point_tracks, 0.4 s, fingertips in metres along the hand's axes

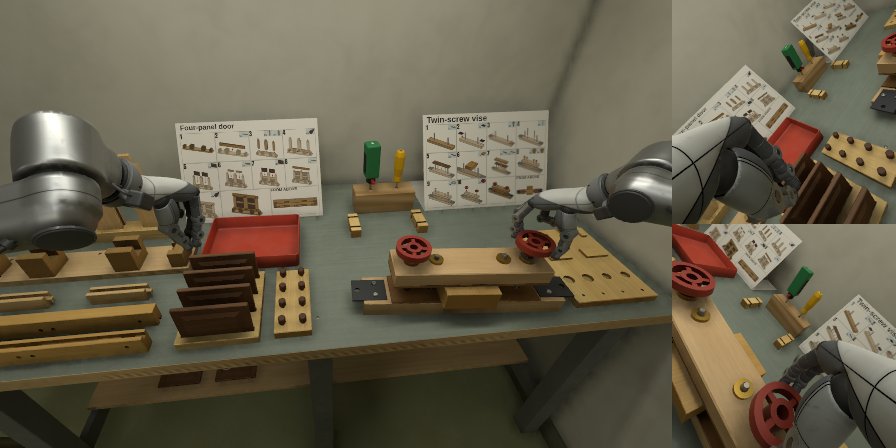R 411 37 669, 3 80 60, -46 -52 72, 65, tips 12 10 134, 26 92 136, 7 91 135, -11 44 66. L -251 29 558, 0 80 61, -32 57 -75, 0, tips 18 -45 134, 26 -55 135, 6 -53 135, -11 -45 65. Base. Head -1 37. Camera 1415, 0 -79 -61
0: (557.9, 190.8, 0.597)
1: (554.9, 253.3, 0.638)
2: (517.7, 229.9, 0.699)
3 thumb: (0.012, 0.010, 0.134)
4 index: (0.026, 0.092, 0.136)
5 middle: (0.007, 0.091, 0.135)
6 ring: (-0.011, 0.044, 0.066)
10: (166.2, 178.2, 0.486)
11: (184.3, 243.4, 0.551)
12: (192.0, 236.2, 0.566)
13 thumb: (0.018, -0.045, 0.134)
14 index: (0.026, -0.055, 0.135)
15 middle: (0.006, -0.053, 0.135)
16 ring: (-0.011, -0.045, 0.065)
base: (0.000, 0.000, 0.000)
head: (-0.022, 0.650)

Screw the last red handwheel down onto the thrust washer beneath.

0: (557.4, 190.8, 0.597)
1: (535.9, 251.7, 0.643)
2: (533.2, 231.1, 0.695)
3 thumb: (0.012, 0.021, 0.133)
4 index: (0.025, 0.085, 0.136)
5 middle: (0.007, 0.084, 0.134)
6 ring: (-0.011, 0.045, 0.061)
10: (166.5, 178.1, 0.485)
11: (184.6, 243.3, 0.551)
12: (192.3, 236.1, 0.566)
13 thumb: (0.018, -0.048, 0.133)
14 index: (0.025, -0.053, 0.134)
15 middle: (0.006, -0.053, 0.134)
base: (0.000, 0.000, -0.001)
head: (-0.025, 0.650)
